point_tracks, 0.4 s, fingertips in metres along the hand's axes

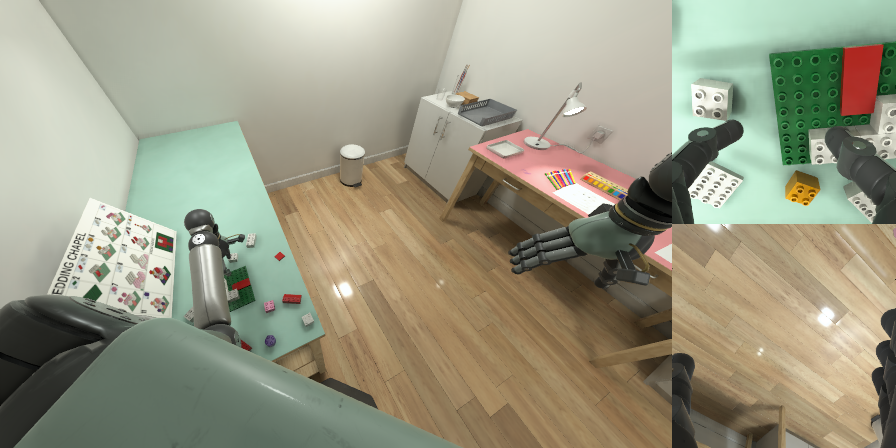R 447 92 449, 0 66 75, -94 -26 22, 126, tips 0 -75 145, 23 74 147, 0 74 147, -23 74 147. L -404 149 837, 0 66 75, 30 71 -63, 58, tips 0 39 145, 23 -98 134, 0 -37 147, -23 -102 129. Base. Head 20 49. Camera 799, 0 -66 -76
0: (614.6, 231.4, 0.358)
1: (602.3, 280.4, 0.433)
2: (517.4, 258.4, 0.465)
3 thumb: (0.000, -0.075, 0.145)
4 index: (0.023, 0.074, 0.147)
5 middle: (0.000, 0.074, 0.147)
6 ring: (-0.023, 0.074, 0.147)
10: (214.1, 243.7, 0.747)
11: (227.0, 271.7, 0.813)
12: (227.1, 254.4, 0.862)
13 thumb: (0.000, 0.039, 0.145)
14 index: (0.023, -0.098, 0.134)
15 middle: (0.000, -0.037, 0.147)
16 ring: (-0.023, -0.102, 0.129)
base: (0.000, 0.000, 0.000)
head: (0.348, 0.853)

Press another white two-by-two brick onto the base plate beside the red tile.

0: (614.5, 231.4, 0.358)
1: (602.2, 280.4, 0.433)
2: (517.3, 258.4, 0.465)
10: (215.8, 235.6, 0.783)
11: (227.3, 263.1, 0.848)
12: (228.7, 246.6, 0.899)
13 thumb: (0.000, 0.039, 0.144)
14 index: (0.023, -0.102, 0.130)
